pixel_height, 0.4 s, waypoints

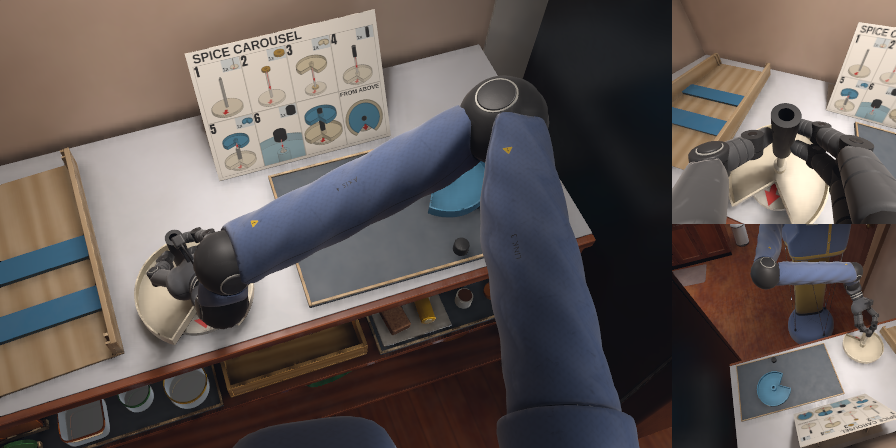R -286 1122 608, -43 61 66, 83 -1 55, 22, tips 0 -24 176, 15 22 178, -15 19 178. Base. Camera 1339, 0 86 51, 100 0 0

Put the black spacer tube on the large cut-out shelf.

R186265158500500500485t500514495i500486495m500490497 B500500500
